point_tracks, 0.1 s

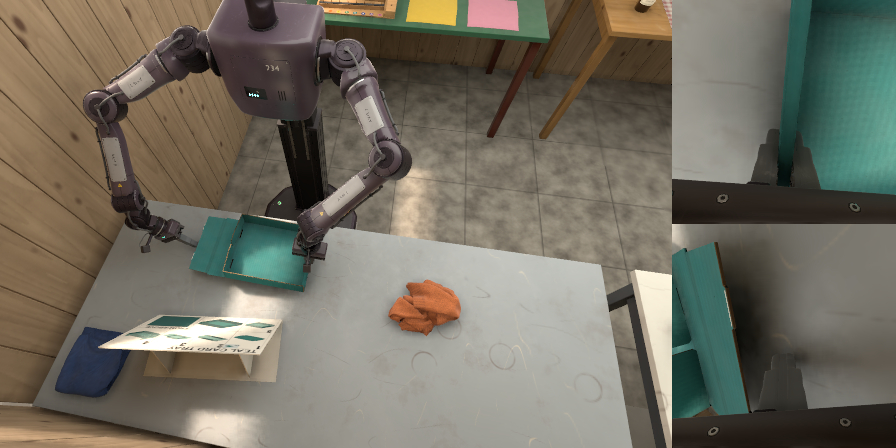R -522 72 1351, 65 45 61, -74 20 65, 0. L -94 126 1303, -8 46 89, -98 -18 1, 9. Base. Camera 1231, -3 -47 -88
0: (161.8, 228.3, 1.278)
1: (193.9, 242.2, 1.345)
2: (191.2, 243.1, 1.358)
10: (309.0, 244.9, 1.197)
11: (304.5, 258.0, 1.303)
12: (312.4, 259.5, 1.303)
base: (0.000, 0.000, 0.000)

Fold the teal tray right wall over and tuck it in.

0: (164.1, 228.7, 1.277)
1: (196.2, 242.5, 1.344)
2: (193.4, 243.4, 1.357)
10: (309.2, 245.0, 1.196)
11: (305.7, 258.2, 1.303)
12: (311.3, 259.3, 1.302)
